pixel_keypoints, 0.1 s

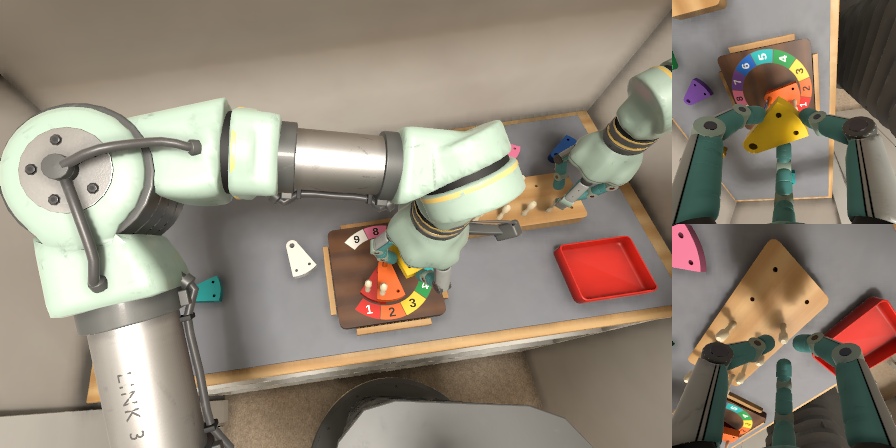R 425 -57 639, 5 44 90, 35 84 -42, 24, tips 0 -20 146, 17 10 146, -17 10 146. L 111 49 509, 2 39 92, 46 81 -35, 41, tips 0 27 146, 26 -15 146, -24 -14 146. Base. Camera 683, -5 -43 -90

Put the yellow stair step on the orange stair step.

R767396512718439511734471508t500501500i499500500m500500500 L593503511584568515566530504t500490497i482508493m516506494 B500500500
